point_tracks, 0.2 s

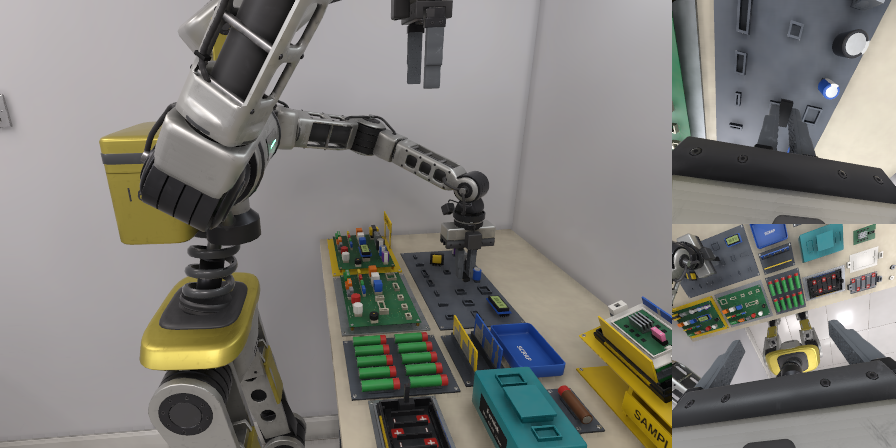R 124 -212 626, 3 93 36, 3 35 -93, 110. L 302 114 1021, 3 94 35, 99 -6 8, 14. Base. Camera 523, -3 -94 -35
0: (425.0, -17.6, 0.583)
1: (412.4, 74.8, 0.687)
2: (431.7, 78.3, 0.565)
10: (467.2, 223.6, 0.979)
11: (470.3, 270.7, 1.023)
12: (456.4, 271.7, 1.020)
base: (0.000, 0.000, 0.000)

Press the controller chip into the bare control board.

10: (448.8, 225.1, 0.959)
11: (449.8, 273.4, 1.002)
12: (441.3, 274.0, 1.001)
